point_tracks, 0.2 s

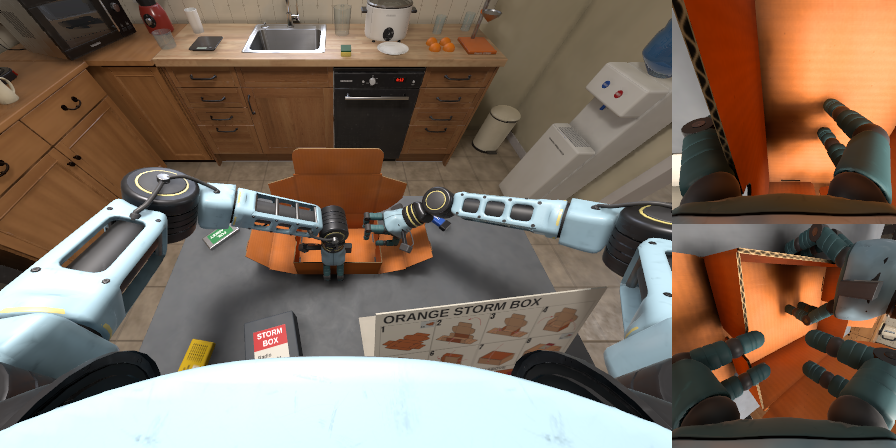R 95 37 660, -68 39 62, -73 -36 -58, 35, tips 19 -25 110, 19 27 111, -19 27 111, -19 -22 109. L -7 124 688, 0 55 83, -1 -83 55, 73, tips 18 49 131, 19 -41 131, -19 -43 132, -19 48 131. Base. Head 0 57. Camera 662, 0 -54 -84
0: (402.7, 219.3, 0.586)
1: (373.1, 238.5, 0.676)
2: (361.0, 232.4, 0.644)
3: (0.019, -0.025, 0.110)
4: (0.019, 0.027, 0.111)
5: (-0.019, 0.027, 0.111)
6: (-0.019, -0.022, 0.109)
10: (332.2, 245.0, 0.588)
11: (332.7, 249.7, 0.714)
12: (332.8, 278.1, 0.662)
13: (0.018, 0.049, 0.131)
14: (0.019, -0.041, 0.131)
15: (-0.019, -0.043, 0.132)
16: (-0.019, 0.048, 0.131)
base: (0.000, 0.000, 0.000)
head: (-0.001, 1.000)

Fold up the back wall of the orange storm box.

0: (402.1, 220.8, 0.593)
1: (373.0, 240.2, 0.683)
2: (360.2, 233.5, 0.648)
3: (0.019, -0.031, 0.113)
4: (0.019, 0.028, 0.112)
6: (-0.019, -0.037, 0.116)
10: (331.8, 245.3, 0.597)
11: (332.4, 251.2, 0.722)
12: (332.4, 279.7, 0.666)
13: (0.018, 0.047, 0.132)
14: (0.019, -0.045, 0.131)
15: (-0.019, -0.048, 0.132)
16: (-0.019, 0.046, 0.132)
